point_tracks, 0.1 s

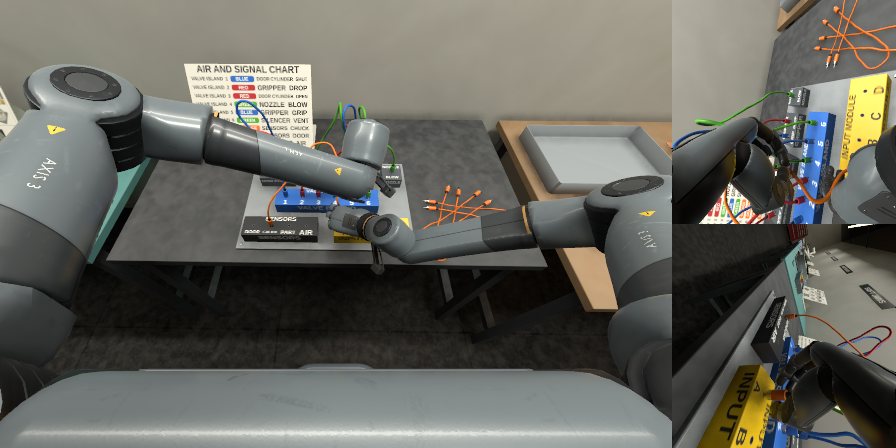R 26 -7 748, 8 -11 99, -97 -24 5, 23, tips 17 27 123, 25 66 125, 6 66 124, -14 66 121. L 25 -109 664, -46 40 79, -50 61 -61, 0, tips 18 -38 108, 24 -52 109, 6 -45 63, -14 -43 56. Base. Head 0 57. Camera 714, 0 -54 -84
0: (341.8, 225.5, 0.629)
1: (351.5, 222.3, 0.747)
2: (336.9, 218.7, 0.749)
3: (0.017, 0.027, 0.123)
4: (0.025, 0.066, 0.125)
5: (0.006, 0.066, 0.124)
6: (-0.014, 0.066, 0.121)
10: (372.4, 149.8, 0.569)
11: (343.1, 181.5, 0.658)
12: (346.9, 177.4, 0.670)
13: (0.018, -0.038, 0.108)
14: (0.024, -0.052, 0.109)
15: (0.006, -0.045, 0.063)
16: (-0.014, -0.043, 0.056)
base: (0.000, 0.000, 0.000)
head: (-0.001, 0.999)

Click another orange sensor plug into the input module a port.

0: (340.1, 224.5, 0.629)
1: (351.4, 222.1, 0.745)
2: (337.4, 218.7, 0.749)
3: (0.017, 0.028, 0.123)
4: (0.025, 0.066, 0.124)
5: (0.006, 0.065, 0.124)
10: (372.4, 150.0, 0.569)
11: (343.0, 181.7, 0.658)
12: (347.0, 177.5, 0.670)
13: (0.018, -0.044, 0.105)
14: (0.024, -0.047, 0.106)
16: (-0.013, -0.043, 0.056)
